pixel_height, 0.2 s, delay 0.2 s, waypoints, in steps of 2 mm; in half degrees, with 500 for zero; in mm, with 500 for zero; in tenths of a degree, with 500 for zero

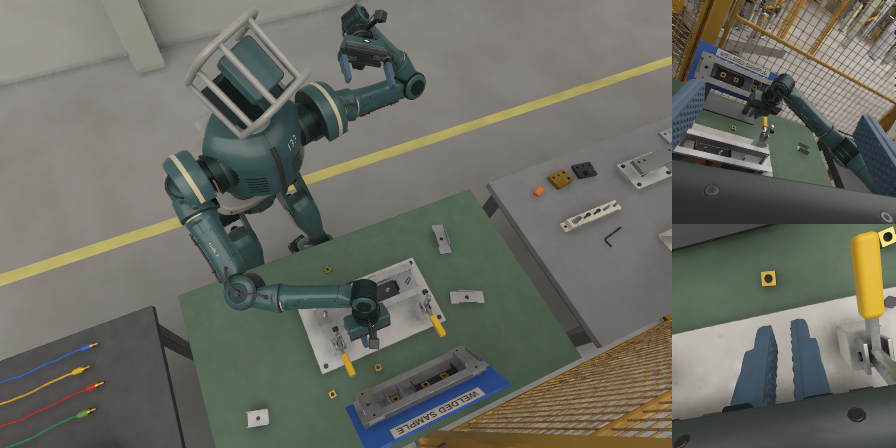R 124 1092 206, 14 94 -33, -92 0 -39, 12. L 108 706 764, 16 7 -98, -93 -31 -18, 110. Base. Camera 2067, 3 89 46, 100 -3 0

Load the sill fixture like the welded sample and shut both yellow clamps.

R368340488499500499500 L369079680 B553461500
